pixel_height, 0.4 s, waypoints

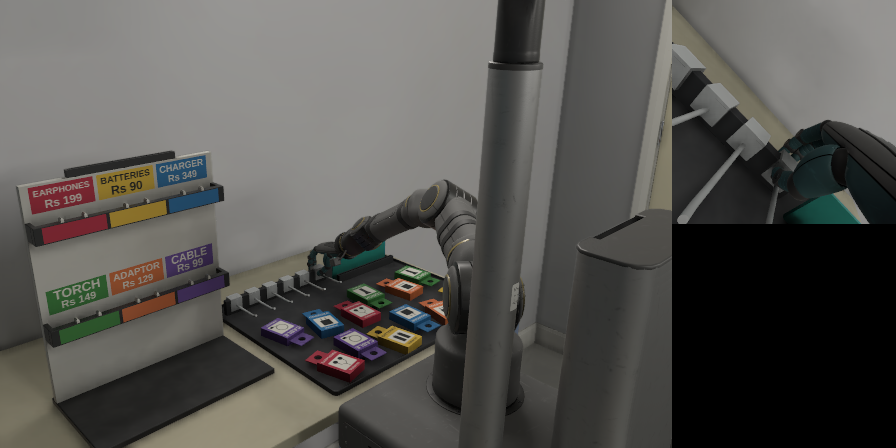R -40 649 1442, -19 96 22, -63 -29 72, 17, tips 14 43 101, 18 72 106, 3 72 105. Base. Camera 682, 0 34 94, 100 0 0

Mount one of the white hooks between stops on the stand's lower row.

R320267049500500500485t499511494i500495500m500494499 B500500500
